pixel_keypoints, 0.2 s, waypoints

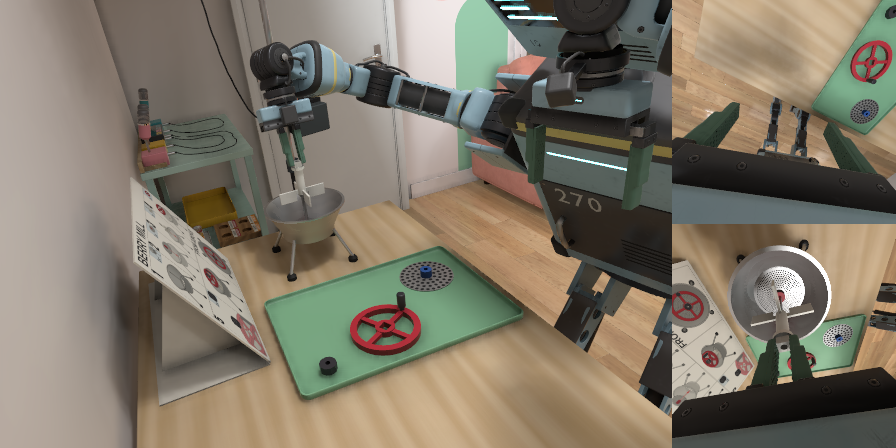R -88 -141 1067, 23 95 22, 92 -28 28, 15. L 292 -48 582, 14 88 45, -56 -30 77, 110. Base. Camera 1442, -14 -89 -45

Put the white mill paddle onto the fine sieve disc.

R448343514458425515466422511 L751288500 B500501500
